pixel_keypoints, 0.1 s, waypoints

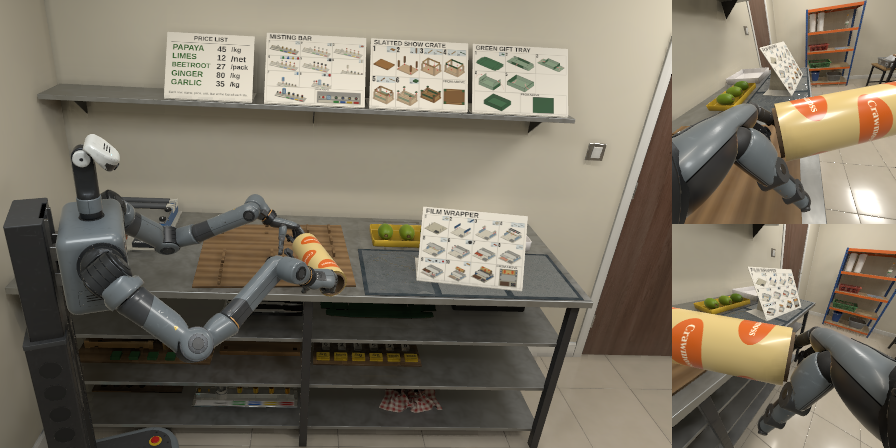R -47 211 1791, -8 53 84, 97 -17 19, 67, tips 17 -13 122, 28 97 125, 6 44 75, -13 40 67. L -155 90 2028, 26 96 -1, -89 24 -40, 72, tips 17 13 122, 29 -107 123, 6 -44 75, -13 -40 67. Base. Camera 1131, 6 -90 -43

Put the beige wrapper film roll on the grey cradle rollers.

R486566499470595498498586500t500501500i500499500m500500500r500500500 L450489497446540497470528499t500500500i501495498m500500500r500500500 B500500503
